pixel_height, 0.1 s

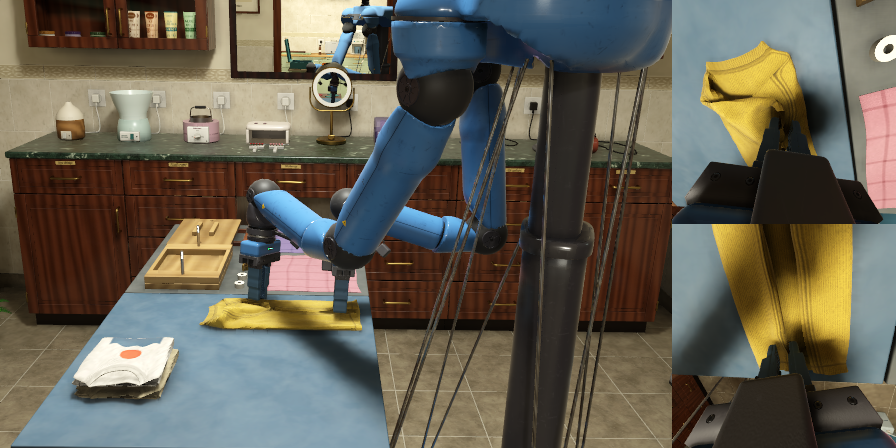R 20 611 1356, -5 97 -23, -3 22 97, 16. L -167 604 1402, -7 99 -16, 47 17 87, 16. Base. Camera 644, 1 30 95, 100 -2 0

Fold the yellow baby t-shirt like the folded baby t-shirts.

R339296054500500506500 L257283061500500500500 B500500500
